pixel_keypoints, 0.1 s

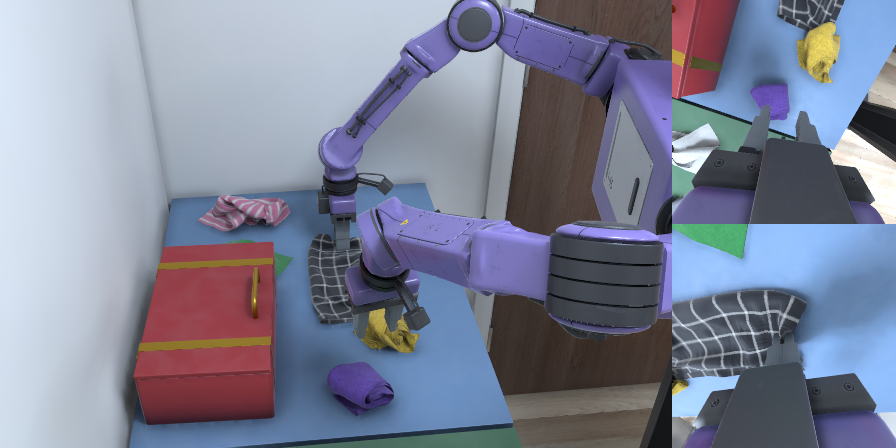R 13 37 1483, 2 86 51, -10 -51 86, 4. L 58 148 1085, -5 65 75, 96 -18 22, 39. Base. Camera 890, -2 -82 -57

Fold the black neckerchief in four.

R504451501506530502504524499 L546574500 B500500500
